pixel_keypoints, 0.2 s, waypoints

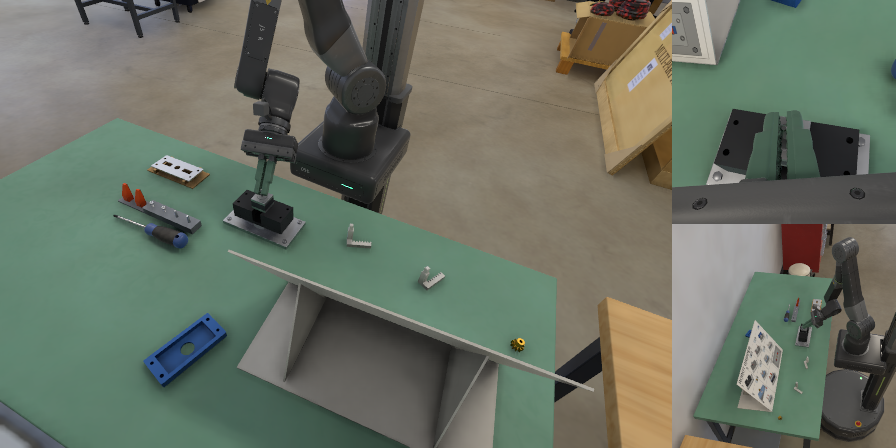R -160 -75 766, -18 98 -9, -98 -17 7, 4. Base. Camera 612, 7 -70 -71

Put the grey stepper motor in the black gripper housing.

R436370506430450506422448505 B500500500
